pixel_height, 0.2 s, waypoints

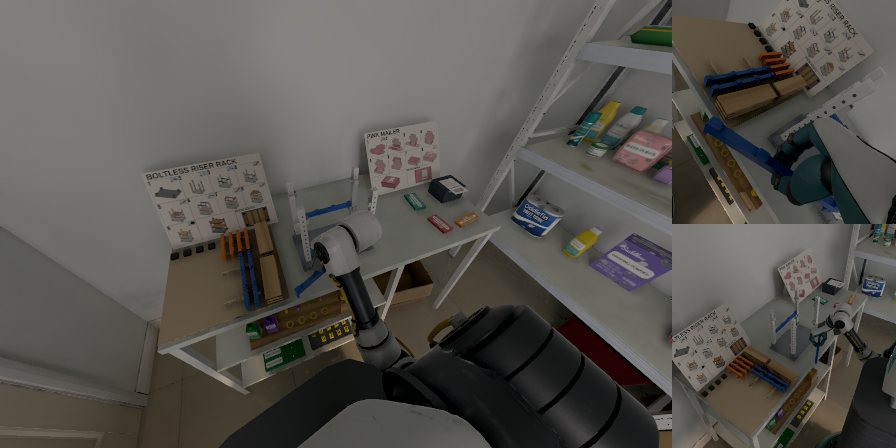R -29 535 360, 5 100 -5, -72 7 69, 7, tips 15 36 124, 23 58 126, 7 58 126, -10 42 56, -22 41 51. Base. Camera 712, 0 71 70, 100 0 0

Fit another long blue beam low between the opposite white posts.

R327261178503506502493t501515495i499492497m499492496r500500500l501499501 B500500500
